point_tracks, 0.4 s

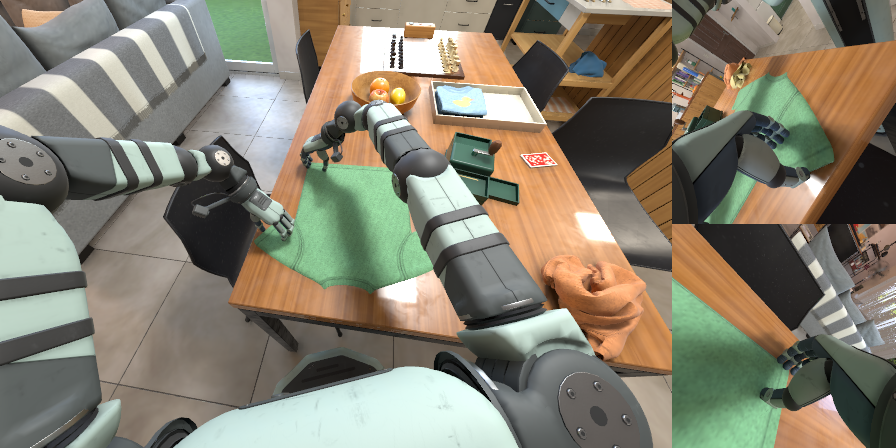R -61 -175 729, 2 53 85, -94 -28 20, 39, tips 13 13 104, 18 65 105, 3 65 105, -10 66 102. L -154 20 592, -1 57 82, -93 -30 20, 48, tips 12 -9 104, 18 -70 106, 4 -70 105, -10 -70 102. Base. Head -12 55. Camera 1266, 0 -57 -82
0: (310.8, 131.5, 0.628)
1: (324.2, 167.6, 0.723)
2: (306.1, 163.1, 0.735)
3: (0.013, 0.013, 0.104)
4: (0.018, 0.065, 0.105)
5: (0.003, 0.065, 0.105)
6: (-0.010, 0.066, 0.102)
10: (260.2, 199.4, 0.494)
11: (260.2, 227.0, 0.599)
12: (284.7, 235.5, 0.585)
13: (0.012, -0.009, 0.104)
14: (0.018, -0.070, 0.106)
15: (0.004, -0.070, 0.105)
16: (-0.010, -0.070, 0.102)
base: (0.000, 0.000, 0.000)
head: (-0.210, 0.961)

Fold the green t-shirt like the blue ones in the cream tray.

0: (311.1, 133.2, 0.632)
1: (324.4, 168.9, 0.727)
2: (306.3, 164.5, 0.739)
5: (0.003, 0.065, 0.106)
10: (261.0, 200.8, 0.497)
11: (260.9, 228.0, 0.603)
12: (285.2, 236.4, 0.589)
14: (0.018, -0.071, 0.106)
15: (0.003, -0.070, 0.105)
16: (-0.010, -0.071, 0.102)
